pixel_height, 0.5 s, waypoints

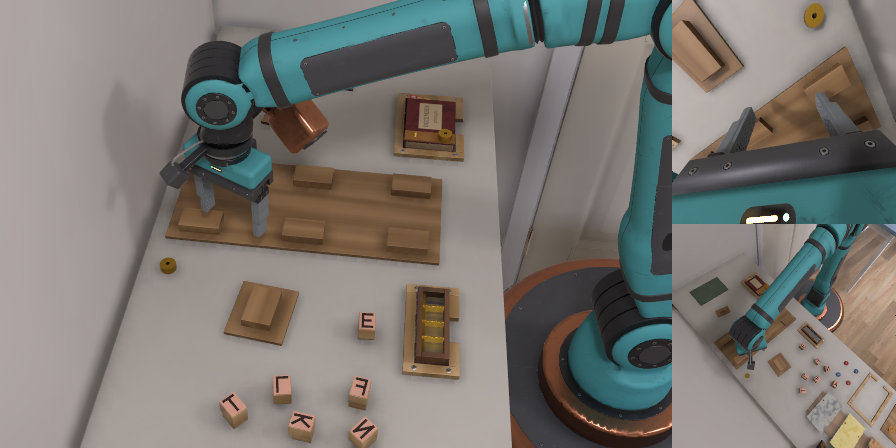R -123 838 795, 1 100 0, -86 0 52, 79. Camera 906, 2 73 68, 100 -2 0

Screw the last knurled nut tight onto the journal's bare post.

R176242061499471500500
